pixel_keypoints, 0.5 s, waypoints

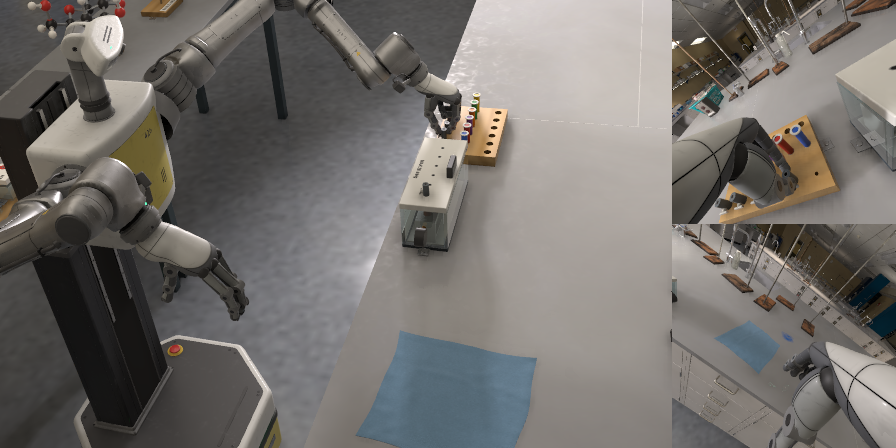R -205 114 1323, 9 78 61, 95 11 -28, 104, tips 9 -10 133, 25 112 135, 7 113 135, -11 113 131. L 266 -234 2092, 9 79 61, -99 4 11, 0, tips 17 -39 133, 17 -62 135, 7 -47 76, -11 -43 68. Base. Camera 1184, -9 -78 -61

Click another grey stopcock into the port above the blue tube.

R352518500333600500405615500 L603255459600323461608323461t504465483i507535481m500500494r500499495 B500500500
